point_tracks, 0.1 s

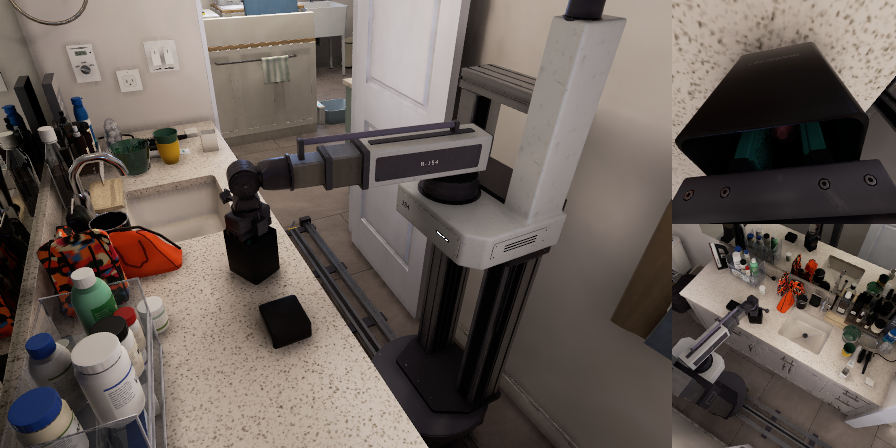R -202 53 1042, -1 83 56, 61 -44 66, 28. Base. Camera 698, 0 -83 -56
0: (245.4, 202.5, 0.975)
1: (243.5, 249.9, 1.026)
2: (258.2, 240.5, 1.057)
base: (0.000, 0.000, 0.000)

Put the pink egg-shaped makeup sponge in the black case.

0: (245.4, 202.5, 0.974)
1: (242.2, 250.7, 1.023)
2: (259.3, 239.8, 1.060)
